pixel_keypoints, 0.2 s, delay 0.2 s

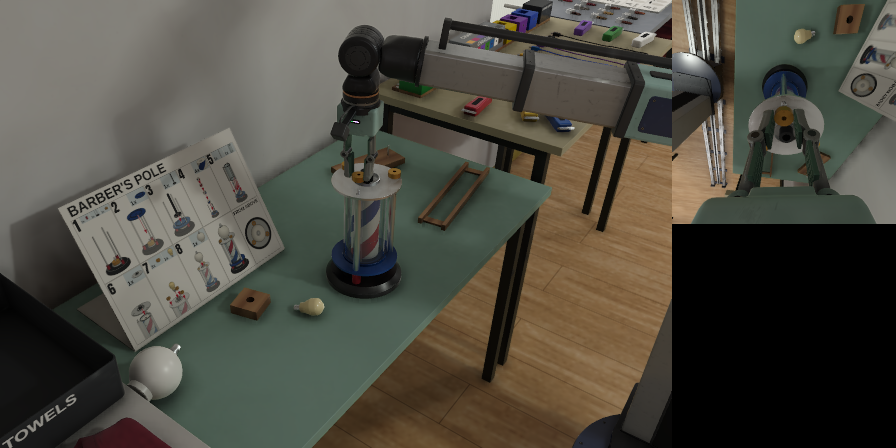R 43 -102 1217, 0 82 57, -93 -21 30, 25. Base. Camera 893, 0 -83 -56

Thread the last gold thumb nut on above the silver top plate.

R523333502530423504514419501 B500500500
